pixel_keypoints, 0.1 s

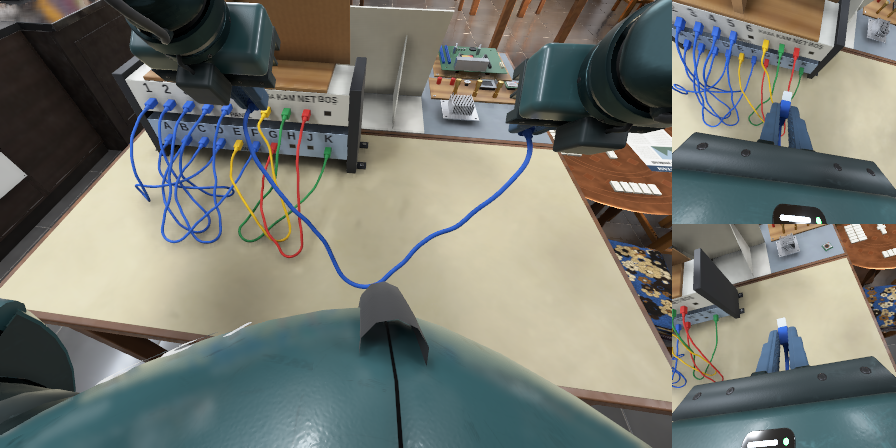R 215 -112 320, 12 -10 99, 99 11 -10, 13. L -102 -153 351, 9 4 99, 99 11 -10, 13. Base. Head 8 52. Camera 462, 0 -62 -79

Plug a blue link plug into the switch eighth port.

R786284504682347501701348505 L359205502424311503407309499 B500522500
